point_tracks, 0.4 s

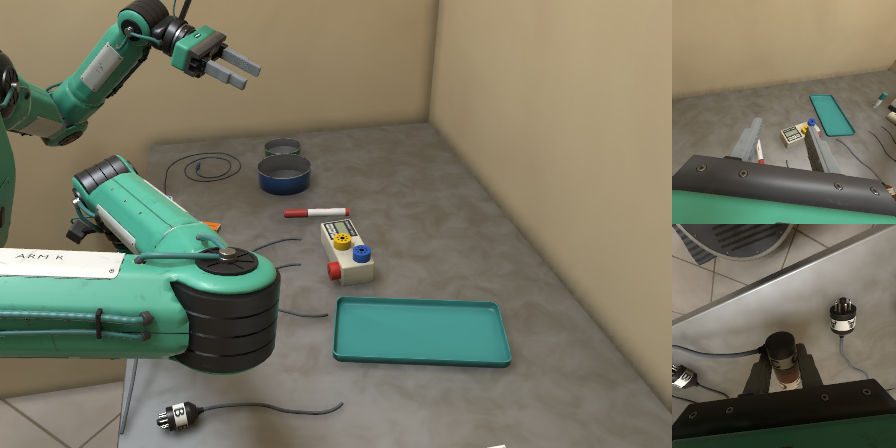R -263 117 963, 26 81 53, 1 -55 84, 31. L -160 -267 1102, 88 47 1, -28 54 -79, 55. Camera 681, 0 -84 -54
0: (134.4, 236.4, 0.900)
1: (163.8, 308.0, 0.942)
2: (171.4, 286.9, 0.984)
10: (186.5, 43.0, 1.101)
11: (237.1, 82.1, 1.072)
12: (253.7, 67.4, 1.132)

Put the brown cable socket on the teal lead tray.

0: (132.4, 181.1, 0.858)
1: (167.5, 247.8, 0.924)
2: (170.4, 239.1, 0.939)
10: (194.1, 41.8, 1.089)
11: (236.1, 87.1, 1.053)
12: (253.6, 83.0, 1.116)
